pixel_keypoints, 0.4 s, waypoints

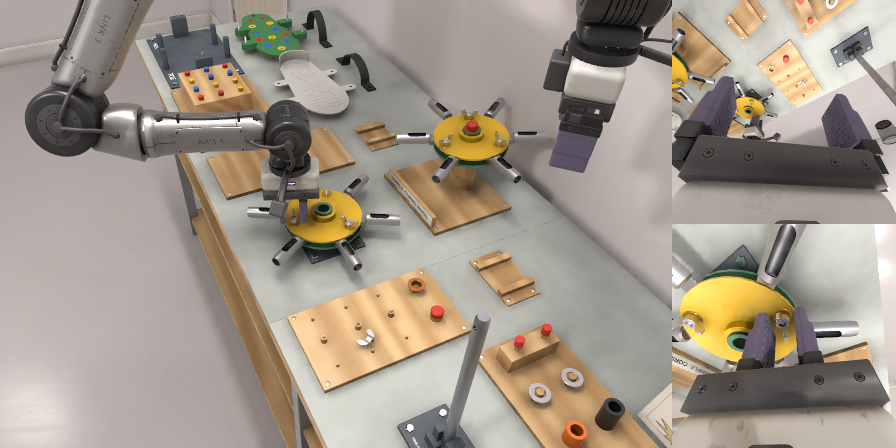R -77 -22 1024, -1 73 68, -100 4 -5, 24. L 280 -105 675, -1 73 68, -37 63 -68, 94. Base. Camera 756, 0 -73 -68

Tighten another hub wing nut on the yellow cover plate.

R454398501471478502443481500 L767221500 B500500500
